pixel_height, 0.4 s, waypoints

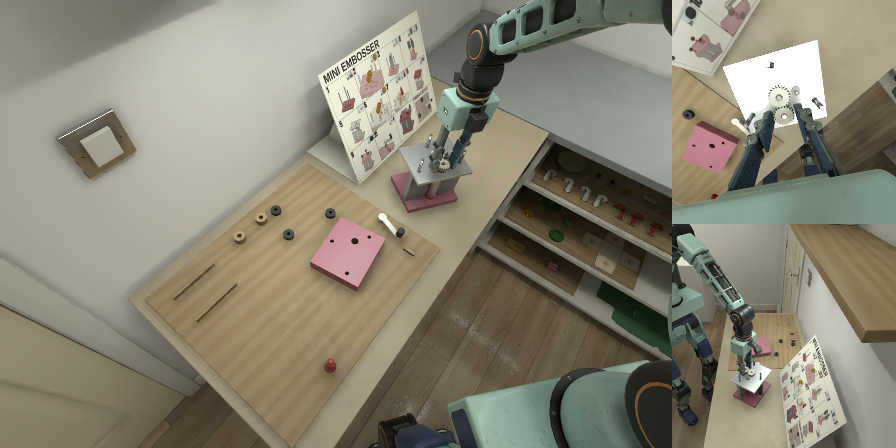R 280 594 582, 0 100 -1, 95 0 31, 37. Base. Camera 743, 4 83 56, 100 -4 0

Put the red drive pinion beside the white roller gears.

R446152192500500500497 B501499500
